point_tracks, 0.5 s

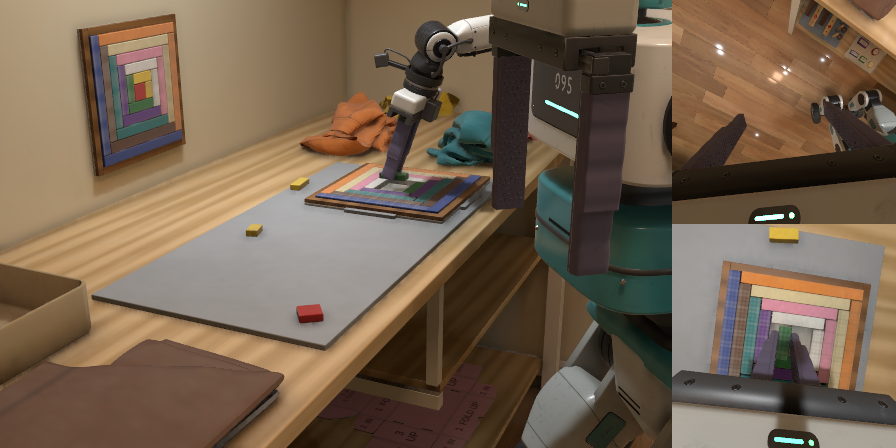R 107 -102 1643, -27 85 45, 46 -30 84, 20. L 149 -2 619, 2 94 33, -19 -32 93, 128. Base. Camera 507, -2 -94 -33
0: (410.7, 112.0, 1.589)
1: (387.0, 172.1, 1.626)
2: (395.4, 166.9, 1.660)
10: (553.7, 50.7, 0.580)
11: (505.0, 190.2, 0.688)
12: (590.9, 256.9, 0.551)
base: (0.000, 0.000, 0.000)

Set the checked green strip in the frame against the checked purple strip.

0: (410.8, 111.8, 1.590)
1: (388.3, 171.3, 1.632)
2: (394.9, 167.2, 1.657)
10: (553.9, 50.5, 0.579)
11: (505.3, 190.2, 0.688)
12: (591.2, 256.8, 0.550)
